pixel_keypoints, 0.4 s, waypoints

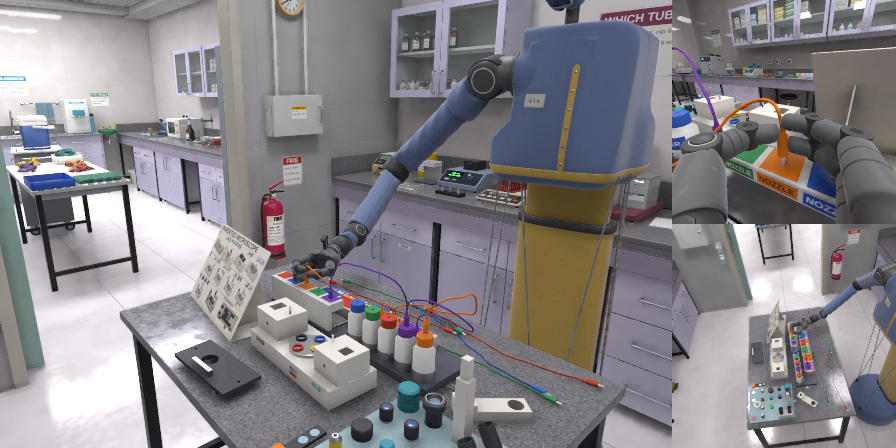R -98 159 1441, -43 30 -85, -90 -5 44, 4, tips 0 -16 159, 15 6 161, -15 14 161. Base. Camera 690, -1 -96 -27

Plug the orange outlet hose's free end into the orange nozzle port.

R485555500470576501465575498t500506497i500495497m500494497 B500500500
